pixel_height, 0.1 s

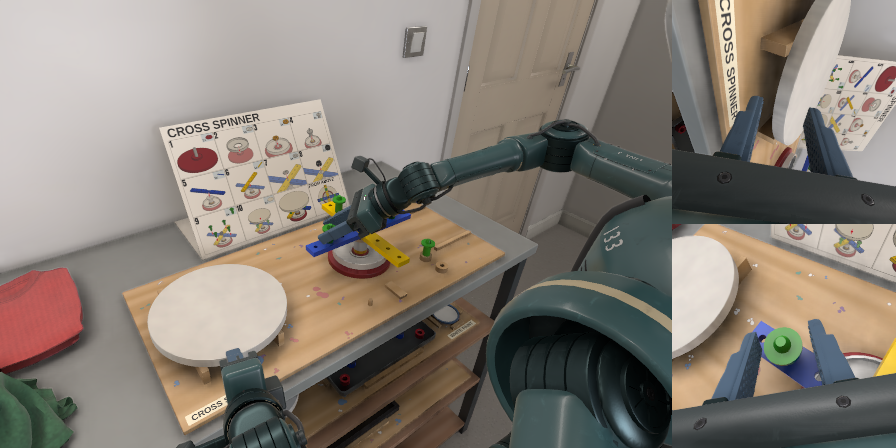R -2 469 705, -78 61 13, 17 0 99, 44. L -130 520 399, -35 44 83, -17 -90 40, 38. Base. Camera 588, 2 54 84, 100 -3 0

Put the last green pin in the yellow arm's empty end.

R331225130 L236370068500500500500 B500500500
